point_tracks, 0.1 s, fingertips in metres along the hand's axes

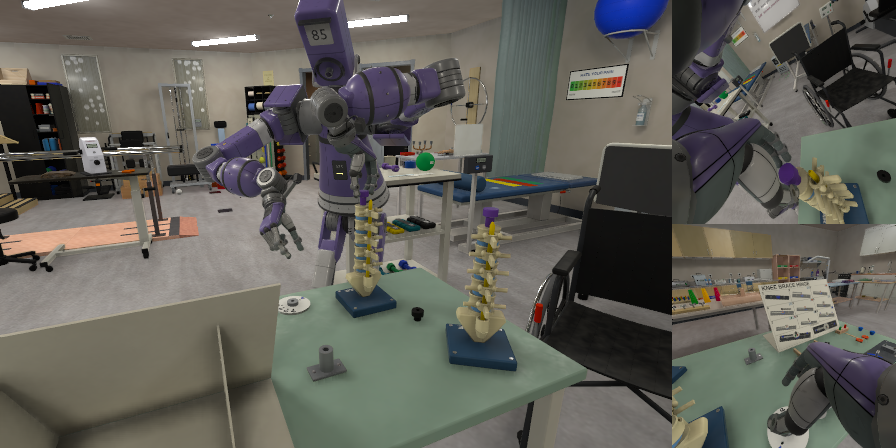R -110 67 928, 54 84 -1, -42 26 -87, 28, tips 15 17 125, 15 76 125, 6 43 74, -10 40 66. L 66 -82 886, 2 96 28, -63 23 -74, 33, tips 16 -23 124, 24 -71 125, 6 -71 125, -10 -41 63. Base. Camera 473, -2 -96 -28
0: (267.3, 209.7, 0.929)
1: (297.1, 245.9, 0.949)
2: (287.3, 252.0, 0.907)
3 thumb: (0.015, 0.017, 0.125)
4 index: (0.015, 0.076, 0.125)
5 middle: (0.006, 0.043, 0.074)
6 ring: (-0.010, 0.040, 0.066)
10: (361.8, 139.6, 0.852)
11: (355.4, 191.3, 0.866)
12: (367.8, 187.9, 0.905)
13 thumb: (0.016, -0.023, 0.124)
14 index: (0.024, -0.071, 0.125)
15 middle: (0.006, -0.071, 0.125)
16 ring: (-0.010, -0.041, 0.063)
base: (0.000, 0.000, 0.000)

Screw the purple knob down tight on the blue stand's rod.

0: (267.3, 209.7, 0.929)
1: (297.1, 245.9, 0.949)
2: (287.2, 252.0, 0.907)
3 thumb: (0.015, 0.016, 0.125)
6 ring: (-0.010, 0.041, 0.066)
10: (361.8, 139.6, 0.852)
11: (357.3, 191.5, 0.863)
12: (366.0, 187.7, 0.908)
13 thumb: (0.016, -0.022, 0.124)
16 ring: (-0.010, -0.040, 0.065)
